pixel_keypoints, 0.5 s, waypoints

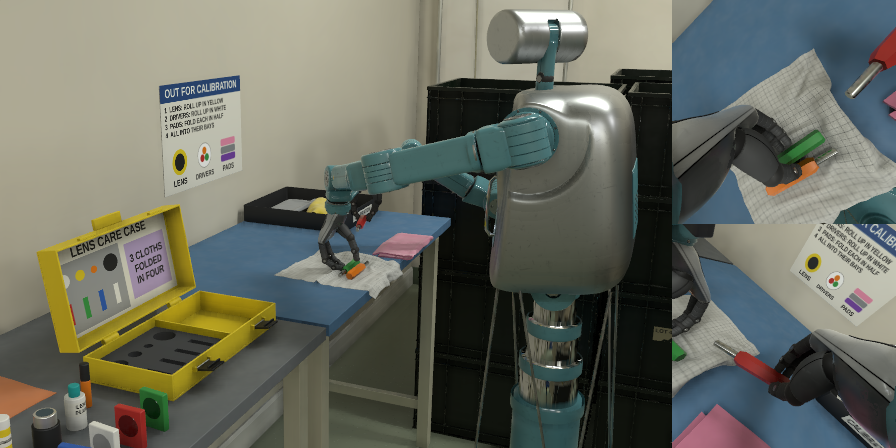R 77 -22 2185, -14 98 15, -97 -17 20, 15, tips 16 32 124, 22 61 124, 5 63 125. L 31 94 2012, 52 85 10, 80 -45 -39, 31, tips 15 -24 124, 21 -70 125, 4 -70 125. Base. Camera 1462, 1 -97 -26

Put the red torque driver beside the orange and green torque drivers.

R533424500529487501523485499t502522492i499488496m500491496 L492467457508535467489533474t500501500i500500500m500499500 B500500500
